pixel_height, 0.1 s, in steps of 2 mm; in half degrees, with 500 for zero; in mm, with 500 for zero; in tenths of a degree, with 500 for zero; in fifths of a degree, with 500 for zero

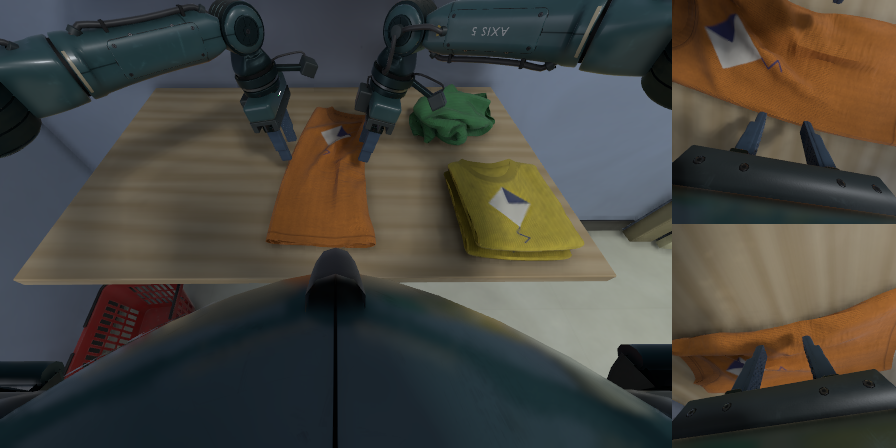R 59 345 436, -22 98 0, -8 -2 -100, 51. L -99 348 442, 20 98 1, -8 2 -100, 48. Base. Head 0 55. Camera 1183, 0 82 57, 100 0 0

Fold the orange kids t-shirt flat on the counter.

R359149412501500497500 L292148411500500502500 B500500500
